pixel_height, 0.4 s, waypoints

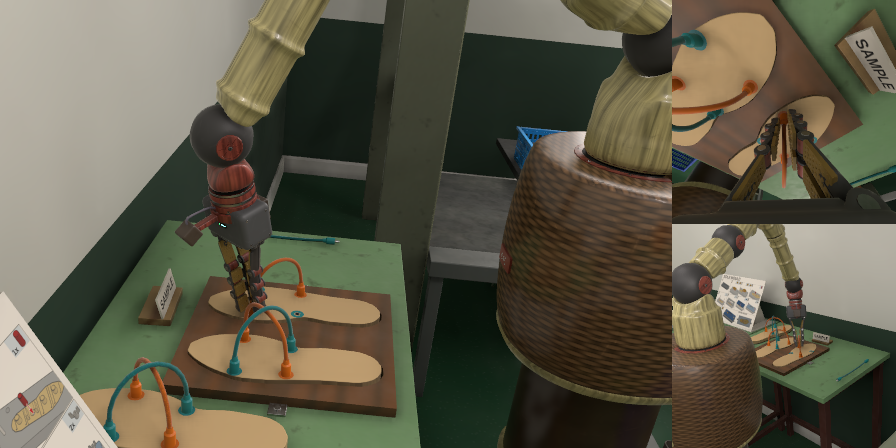R -78 540 910, 17 97 17, -72 0 69, 12. Camera 589, 4 41 91, 100 -9 0

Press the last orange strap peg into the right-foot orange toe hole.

R250298047500500499514
